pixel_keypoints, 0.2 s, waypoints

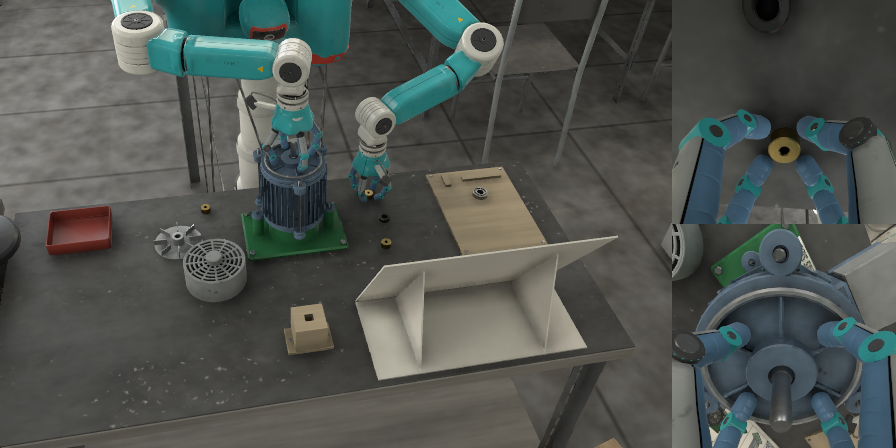R -88 -140 1459, -4 73 69, 90 -28 35, 66, tips 0 -40 123, 39 0 123, 0 40 123, -40 0 123. L 77 -75 1693, -4 73 69, -45 60 -66, 30, tips 0 22 123, 22 0 123, 0 -22 123, -22 0 123. Base. Camera 1118, 4 -73 -69

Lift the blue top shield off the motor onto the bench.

R456322500436405499476387501t500500500i500500500m500500500r500500500 L536382493527454492537433495t500499500i500500500m500500500r501500500
